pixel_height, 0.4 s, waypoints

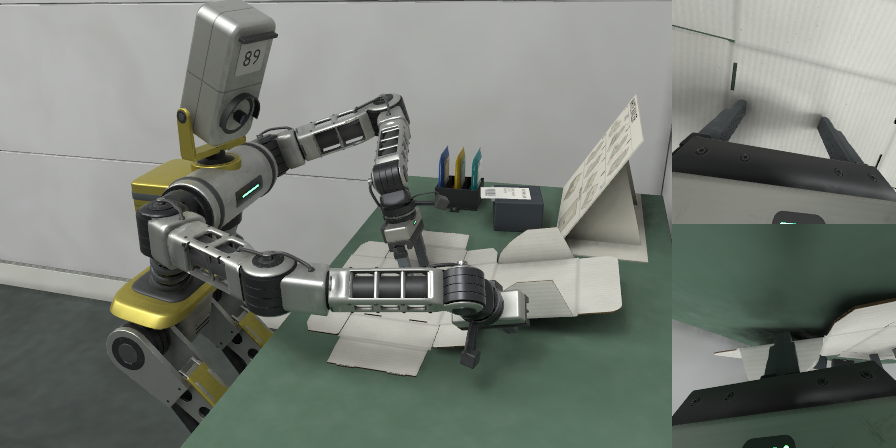R 269 619 1004, 49 65 57, -86 29 41, 0. L 142 644 1265, 26 96 -9, -33 0 -94, 100. Base. Camera 661, -1 39 92, 100 4 0

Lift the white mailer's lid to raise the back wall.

R509316031516505511501 L415275006501501502501 B500500500
